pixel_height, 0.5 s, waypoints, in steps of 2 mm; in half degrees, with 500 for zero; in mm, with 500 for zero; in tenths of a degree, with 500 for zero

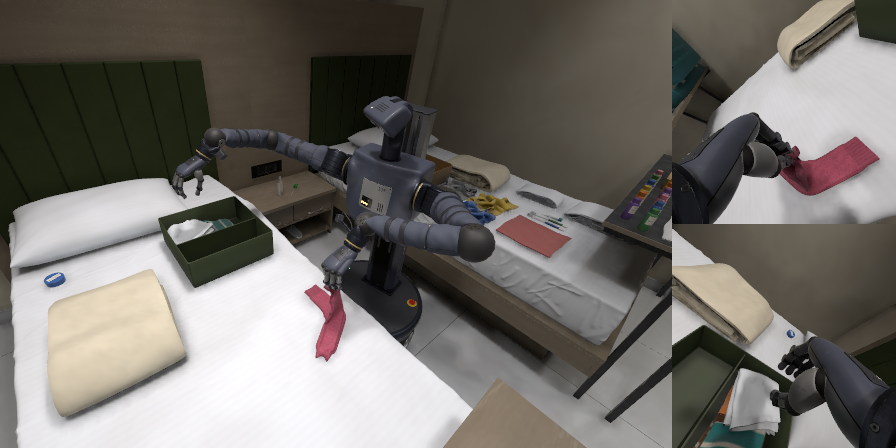R -494 595 1023, -8 99 -7, -76 -11 -64, 32, tips 15 23 124, 21 70 126, 4 70 125, -12 71 122, -27 73 109. L 35 721 732, -3 100 -3, 76 4 65, 0, tips 13 -41 124, 22 -49 125, 4 -50 126, -13 -47 122, -28 -49 109. Base. Camera 1437, 4 56 83, 100 -7 0

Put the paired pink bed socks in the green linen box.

R190193421500500500501t500500500i500500500m500500500r500500500l500500500 L318281325500500500501t508459476i497523488m501513493r500500500l500499500 B500500500
